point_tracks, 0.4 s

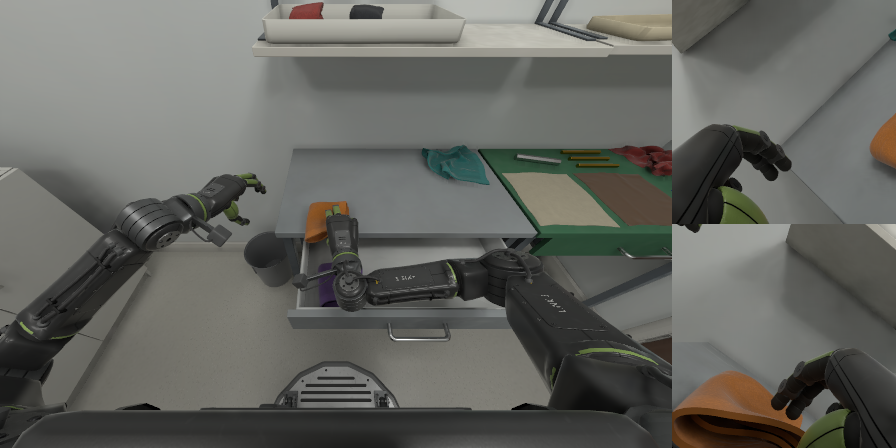R -9 4 624, -9 -14 99, -6 -99 -14, 35, tips 15 23 124, 23 72 125, 6 73 125, -10 40 65, -21 39 58. L -205 -47 551, 17 23 96, -34 93 -16, 70, tips 15 -4 124, 24 -89 125, 7 -89 125, -10 -40 66, -22 -39 59. Base. Head 0 50. Camera 1280, 0 -64 -77
0: (335.7, 232.2, 0.505)
1: (332.5, 234.1, 0.628)
2: (331.2, 214.7, 0.620)
3: (0.015, 0.023, 0.124)
4: (0.023, 0.072, 0.125)
5: (0.006, 0.073, 0.125)
6: (-0.010, 0.040, 0.065)
7: (-0.021, 0.039, 0.058)
10: (218.8, 184.8, 0.436)
11: (244.2, 220.9, 0.544)
12: (258.6, 187.6, 0.558)
13: (0.015, -0.004, 0.124)
14: (0.024, -0.089, 0.125)
15: (0.007, -0.089, 0.125)
16: (-0.010, -0.040, 0.066)
17: (-0.022, -0.039, 0.059)
base: (0.000, 0.000, 0.000)
head: (0.000, 0.870)

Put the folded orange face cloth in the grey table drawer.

0: (335.7, 232.1, 0.503)
1: (332.5, 232.5, 0.625)
2: (331.3, 216.1, 0.618)
3: (0.015, 0.030, 0.123)
4: (0.023, 0.067, 0.125)
5: (0.006, 0.069, 0.126)
6: (-0.010, 0.041, 0.065)
10: (218.8, 184.9, 0.436)
11: (244.2, 221.0, 0.544)
12: (258.6, 187.5, 0.559)
17: (-0.021, -0.039, 0.059)
